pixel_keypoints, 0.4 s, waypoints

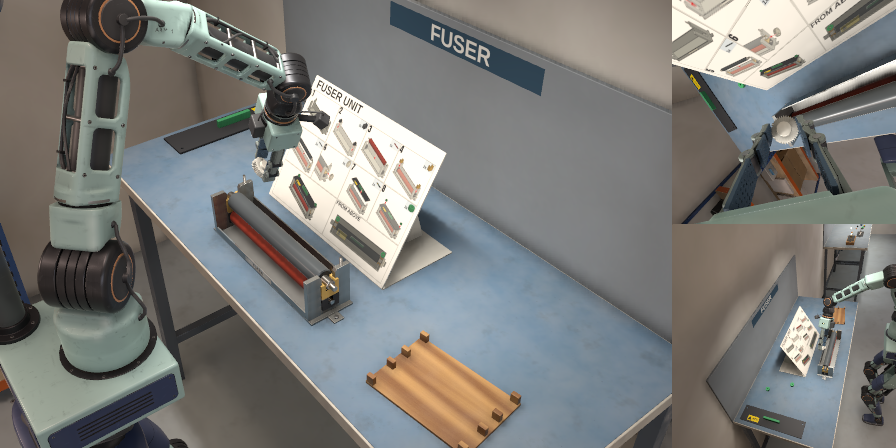R -143 -125 1518, -23 44 87, 32 88 -36, 42. Base. Camera 1013, -2 -79 -61

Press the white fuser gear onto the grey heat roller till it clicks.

R474421430456440436453478436 B500500500
